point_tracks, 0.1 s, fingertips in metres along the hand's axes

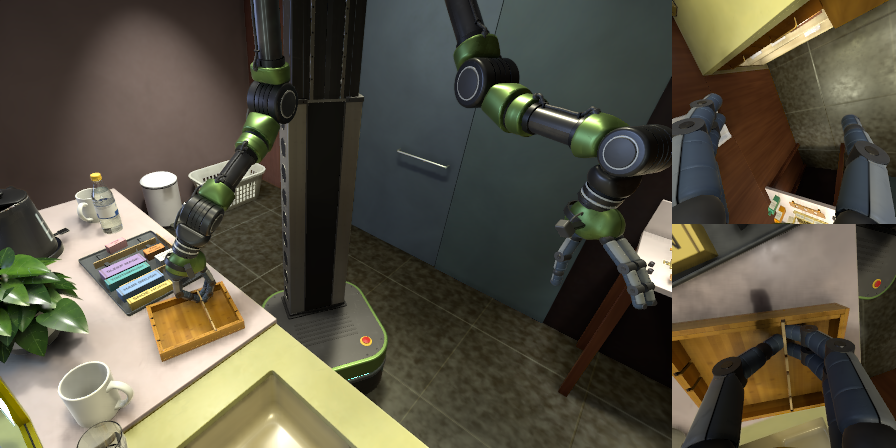R -350 185 936, 6 80 59, 84 -36 41, 0, tips 0 -7 145, 12 7 146, -12 7 146. L 447 108 628, 12 99 11, -33 -6 94, 126, tips 0 75 145, 12 -74 147, -12 -74 147. Base. Camera 711, 6 -84 -54
0: (184.2, 260.4, 0.865)
1: (194.6, 296.9, 0.932)
2: (202.4, 293.5, 0.940)
3 thumb: (0.000, -0.007, 0.145)
4 index: (0.012, 0.007, 0.146)
5 middle: (-0.012, 0.007, 0.146)
10: (591.5, 216.9, 0.616)
11: (556.2, 277.4, 0.697)
12: (642.2, 296.5, 0.560)
13 thumb: (0.000, 0.075, 0.145)
14 index: (0.012, -0.074, 0.147)
15 middle: (-0.012, -0.074, 0.147)
base: (0.000, 0.000, 0.000)

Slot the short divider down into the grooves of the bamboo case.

0: (183.2, 256.6, 0.859)
1: (193.8, 293.6, 0.926)
2: (201.6, 290.2, 0.934)
3 thumb: (0.000, -0.009, 0.145)
4 index: (0.012, 0.009, 0.146)
5 middle: (-0.012, 0.009, 0.146)
10: (591.4, 217.0, 0.616)
11: (556.2, 277.5, 0.697)
12: (642.3, 296.5, 0.559)
